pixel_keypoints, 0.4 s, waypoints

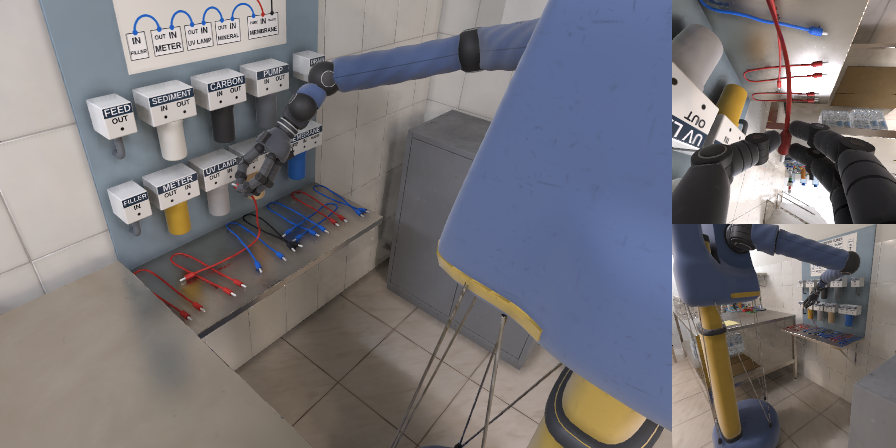R -249 -104 1209, -61 79 2, 65 51 -57, 8, tips 0 -15 175, 15 15 177, -15 16 178. Base. Camera 1644, 4 -82 -57

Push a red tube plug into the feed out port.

R434388499404439497409443501t500508497i500494498m500493498 B500500500
